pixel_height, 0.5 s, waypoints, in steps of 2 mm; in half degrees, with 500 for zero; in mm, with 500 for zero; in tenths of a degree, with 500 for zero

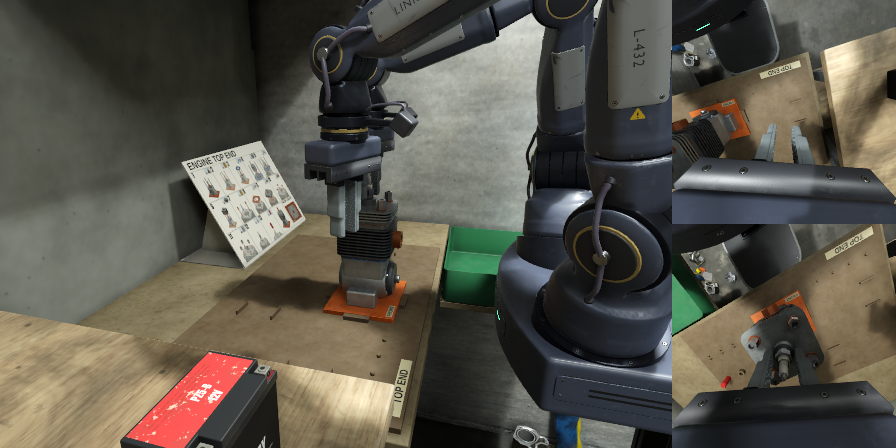R 60 198 813, 0 100 0, -64 0 -77, 31. L 10 191 577, 0 100 0, -63 0 -78, 21. Base. Camera 1242, 0 31 95, 100 1 0

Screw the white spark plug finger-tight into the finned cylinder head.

R367189522500367500500 L344224526500502500500 B500500500
